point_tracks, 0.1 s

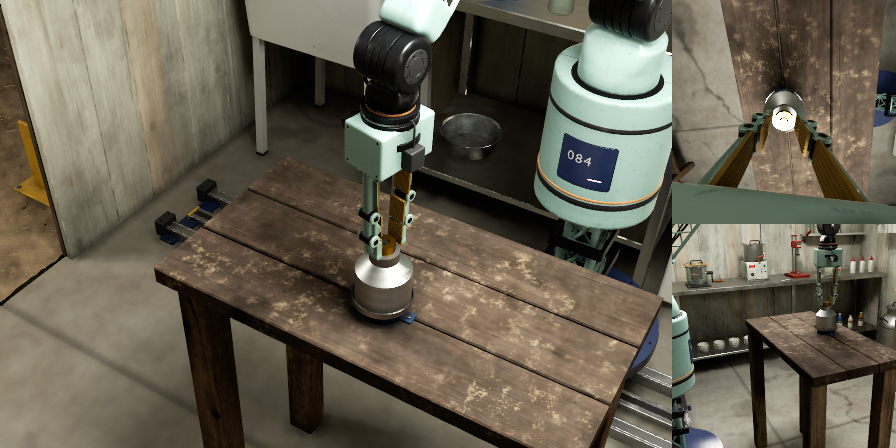R 83 21 1474, 1 77 64, 72 -44 53, 45. Camera 1124, 0 -77 -64
0: (386.6, 178.0, 1.398)
1: (370.6, 244.2, 1.457)
2: (397.6, 226.6, 1.492)

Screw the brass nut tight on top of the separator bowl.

0: (386.5, 178.1, 1.398)
1: (376.1, 246.9, 1.452)
2: (391.9, 224.2, 1.497)
